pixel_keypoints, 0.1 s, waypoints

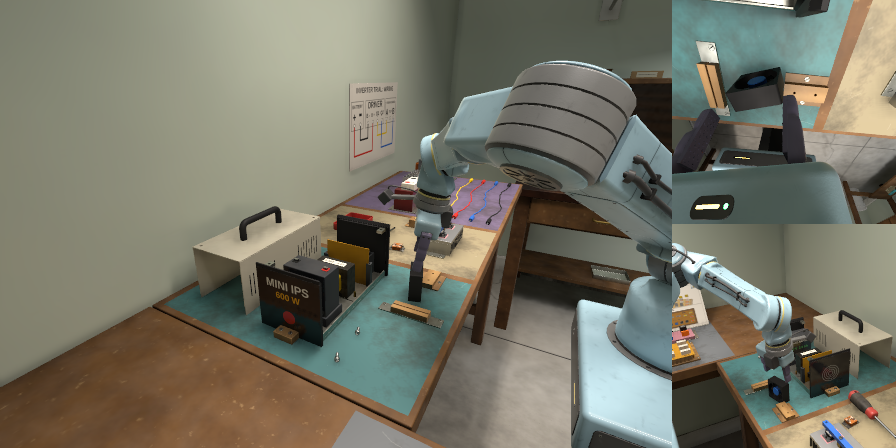R 170 48 742, -16 90 40, 23 -36 90, 72. Camera 1209, -1 -93 -37

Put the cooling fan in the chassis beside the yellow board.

R596476509
